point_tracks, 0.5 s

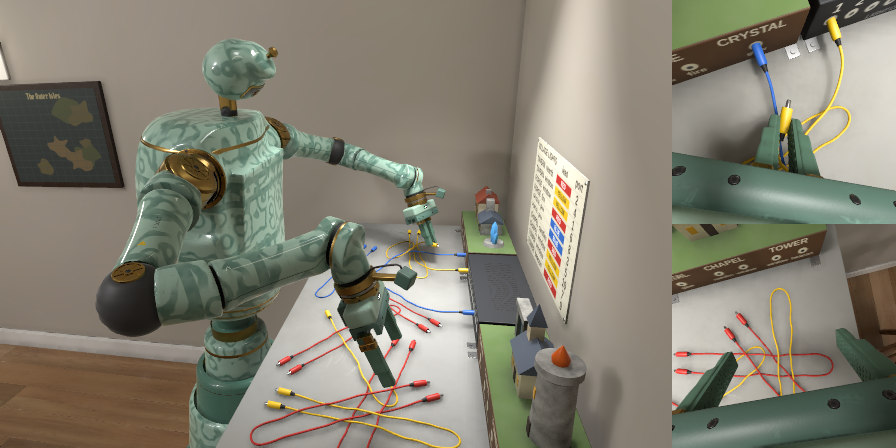R 90 214 736, 41 87 25, -21 36 -91, 110. L 296 53 1396, 34 94 4, -71 28 -65, 11. Base. Camera 641, -5 -93 -36
0: (360.6, 292.1, 0.706)
1: (393.5, 330.2, 0.795)
2: (385.4, 380.0, 0.677)
10: (417.0, 203.7, 1.392)
11: (426.9, 241.4, 1.386)
12: (432.5, 238.4, 1.406)
base: (0.000, 0.000, 0.000)

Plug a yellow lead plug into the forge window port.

0: (360.7, 292.2, 0.706)
1: (393.6, 330.4, 0.795)
2: (385.4, 380.1, 0.677)
10: (429.3, 197.2, 1.472)
11: (443.6, 229.7, 1.490)
12: (443.8, 227.5, 1.508)
